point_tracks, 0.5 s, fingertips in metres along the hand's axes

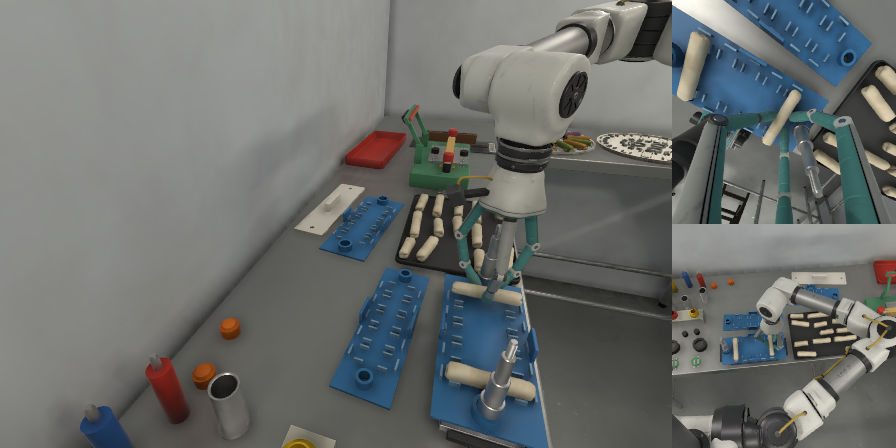R 235 100 530, 2 86 51, 33 -49 81, 20, tips 0 -20 199, 12 8 198, -13 8 198. Base. Camera 414, -2 -86 -52
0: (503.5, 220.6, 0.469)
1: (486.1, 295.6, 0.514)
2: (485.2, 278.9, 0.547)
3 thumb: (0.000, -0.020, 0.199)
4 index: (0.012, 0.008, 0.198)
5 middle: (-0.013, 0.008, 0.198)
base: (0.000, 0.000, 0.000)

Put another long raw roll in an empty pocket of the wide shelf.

0: (501.4, 228.9, 0.475)
1: (483.7, 302.9, 0.520)
2: (482.8, 284.2, 0.556)
3 thumb: (0.000, -0.022, 0.199)
4 index: (0.015, 0.010, 0.199)
5 middle: (-0.015, 0.010, 0.199)
